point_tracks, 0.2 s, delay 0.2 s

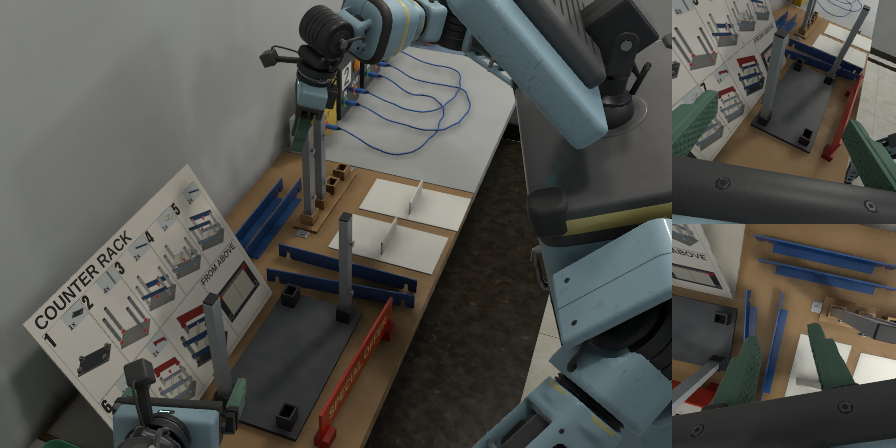R -69 -158 1343, -26 77 59, -5 -62 79, 42. L -178 201 911, 7 -25 97, 100 5 -6, 110. Base. Camera 986, -1 -78 -62
0: (312.8, 78.3, 1.273)
1: (297.1, 145.5, 1.318)
2: (296.9, 127.7, 1.367)
10: (162.1, 437.4, 0.795)
11: (242.9, 389.0, 0.907)
12: (139.3, 382.5, 0.914)
base: (0.000, 0.000, 0.000)

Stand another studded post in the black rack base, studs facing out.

0: (328.2, 56.2, 1.337)
1: (309.0, 118.5, 1.391)
2: (317.2, 102.8, 1.438)
10: (162.0, 437.2, 0.795)
11: (242.9, 388.8, 0.907)
12: (139.3, 382.3, 0.914)
